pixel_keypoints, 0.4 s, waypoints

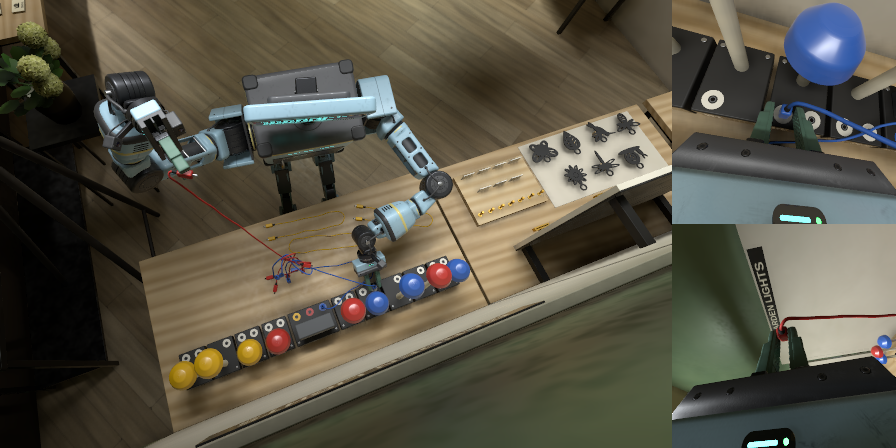R -281 -101 682, 59 77 -22, -11 35 93, 13. L 141 227 1368, 22 87 45, -93 32 -17, 28. Base. Camera 2208, 5 -35 -94

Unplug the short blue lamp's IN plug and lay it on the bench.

R317348500347413509349420491 L531550500534591502540588498 B500500500
